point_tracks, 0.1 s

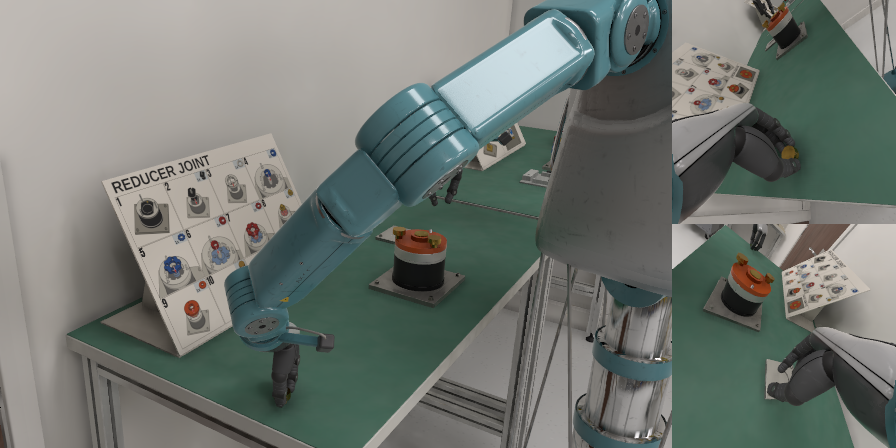R 237 -57 1527, -2 94 35, -88 15 -45, 10, tips 16 29 124, 15 65 126, 7 43 74. L -76 236 968, -3 93 36, -8 35 -93, 18, tips 15 -29 124, 24 -61 125, 6 -62 125. Base. Camera 589, 3 -93 -36
0: (444.8, 145.9, 1.485)
1: (445.9, 197.0, 1.534)
2: (434.9, 198.7, 1.520)
3: (0.016, 0.029, 0.124)
4: (0.015, 0.065, 0.126)
5: (0.007, 0.043, 0.074)
10: (281.5, 314.2, 0.925)
11: (279.5, 396.4, 0.950)
12: (283.6, 381.1, 0.985)
13: (0.015, -0.029, 0.124)
14: (0.024, -0.061, 0.125)
15: (0.006, -0.062, 0.125)
base: (0.000, 0.000, 0.000)

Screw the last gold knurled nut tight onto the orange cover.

3: (0.016, 0.028, 0.124)
4: (0.015, 0.065, 0.125)
10: (281.5, 306.3, 0.921)
11: (280.3, 386.0, 0.953)
12: (282.7, 376.9, 0.974)
13: (0.016, -0.040, 0.122)
14: (0.023, -0.055, 0.124)
15: (0.006, -0.056, 0.123)
